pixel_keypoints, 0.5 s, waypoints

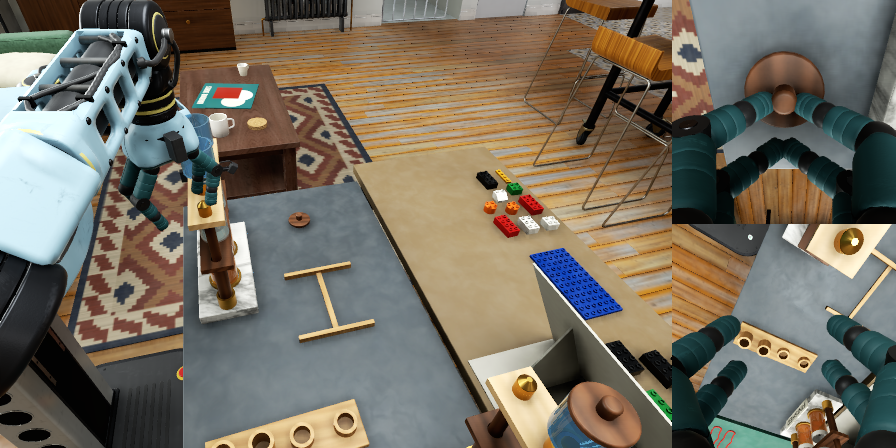R -218 -30 569, -2 75 66, 71 -46 53, 58, tips 19 -37 131, 19 37 131, -19 37 131, -19 -37 131. L -339 -46 1092, -2 75 66, 25 65 -72, 11, tips 18 13 130, 19 -13 130, -19 -5 127, -19 5 128. Base. Camera 731, 2 -75 -67

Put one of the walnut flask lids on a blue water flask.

R320350500315486498369448502t500499500i500500500m500501500r500500500 L369352440378420448379413442t501484493i500524488m500515491r500485491 B500500500
